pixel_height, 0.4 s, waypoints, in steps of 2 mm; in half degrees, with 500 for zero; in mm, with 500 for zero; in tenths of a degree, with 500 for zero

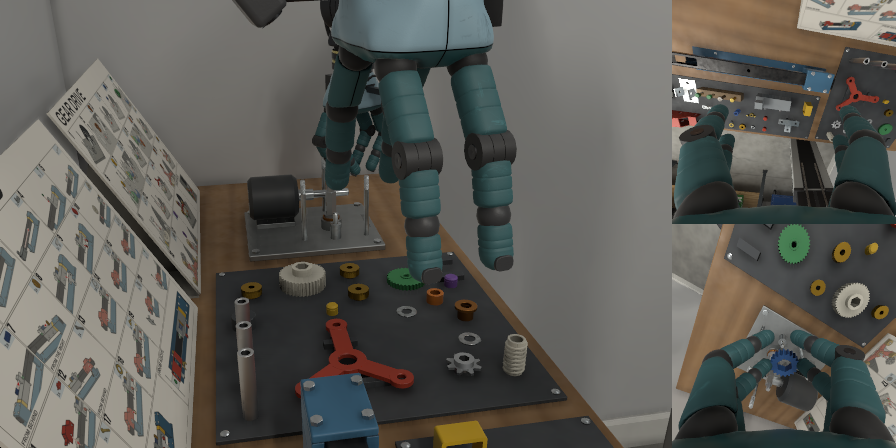R 21 291 911, 0 100 0, -75 -1 -66, 15, tips 19 -17 129, 19 14 128, -19 22 130, -19 -21 130. L 36 130 338, 0 100 0, -31 0 95, 112, tips 19 66 131, 19 -66 131, -19 -66 131, -19 66 131. Base. Camera 1286, -1 39 92, 100 2 0

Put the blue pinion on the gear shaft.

R340142505500461500499t500500500i500500500m500492498r500508498 L404200578500500500500 B500500500
